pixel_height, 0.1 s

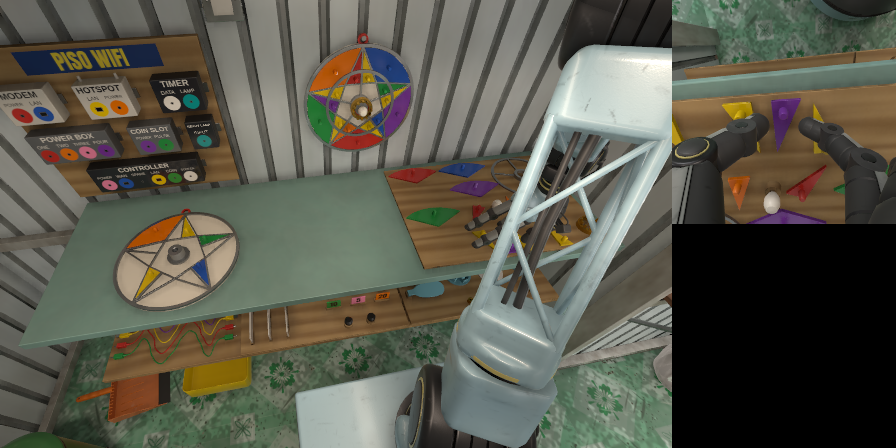R 492 661 539, 0 100 0, -100 0 -4, 30, tips 0 -28 176, 30 125 157, 0 26 178, -30 125 157. Base. Camera 724, 0 75 66, 100 0 0

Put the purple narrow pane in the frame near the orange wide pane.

R514240049500500500491t500505500i500501500m500495500r500501500 B500500500
